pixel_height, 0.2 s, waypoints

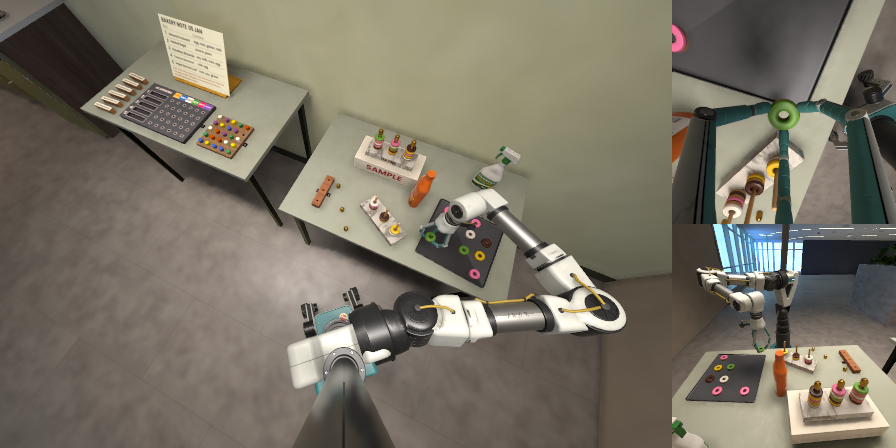R 408 932 307, 0 100 0, -69 0 -73, 40, tips 0 -27 199, 23 13 199, -23 13 199. Base. Camera 1039, -1 93 37, 100 1 0

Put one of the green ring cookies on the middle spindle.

R419225150500500500486t500507499i490494498m510494498 B500500499
